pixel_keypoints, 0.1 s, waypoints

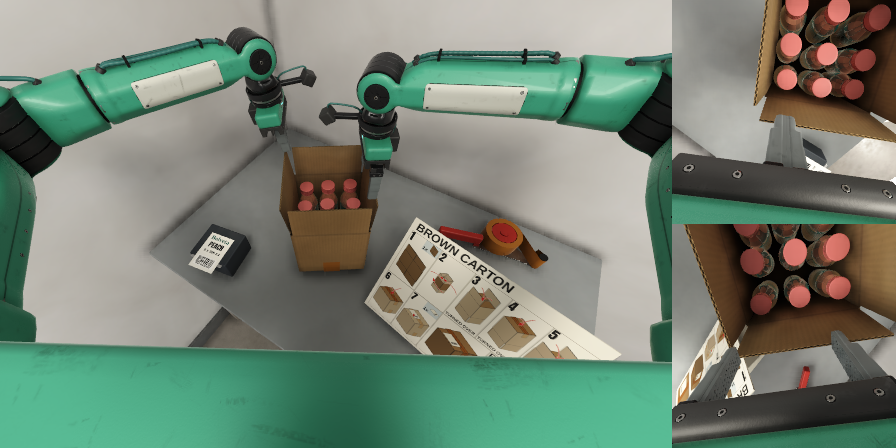R 73 -109 629, -1 56 83, -6 -83 56, 100. L -120 -186 677, 15 55 82, 4 83 -56, 0. Base. Head 2 55. Camera 792, 0 -56 -83

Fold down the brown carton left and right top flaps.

R526365462523466466519404470 L451292530465367523465357529 B500500500 E501500
